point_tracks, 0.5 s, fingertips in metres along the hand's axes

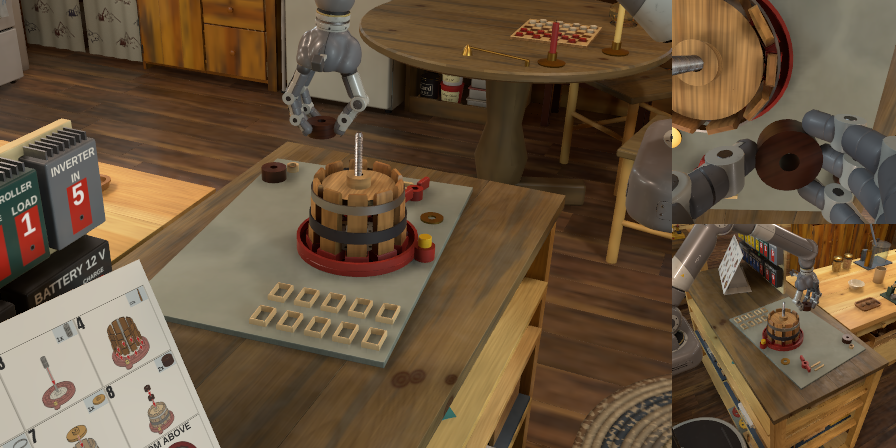R -22 -189 1611, -9 87 48, -96 -21 20, 44, tips 0 -31 175, 30 23 176, 0 36 179, -30 23 176. Base. Camera 806, 1 -89 -46
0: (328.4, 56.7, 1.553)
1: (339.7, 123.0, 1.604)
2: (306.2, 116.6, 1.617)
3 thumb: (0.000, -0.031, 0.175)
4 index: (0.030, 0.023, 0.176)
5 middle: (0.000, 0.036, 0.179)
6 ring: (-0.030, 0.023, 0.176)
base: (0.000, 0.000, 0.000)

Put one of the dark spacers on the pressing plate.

0: (364.8, 33.9, 1.451)
1: (371.5, 104.7, 1.503)
2: (343.6, 99.5, 1.513)
3 thumb: (0.000, -0.020, 0.172)
5 middle: (0.000, 0.018, 0.175)
6 ring: (-0.030, 0.022, 0.176)
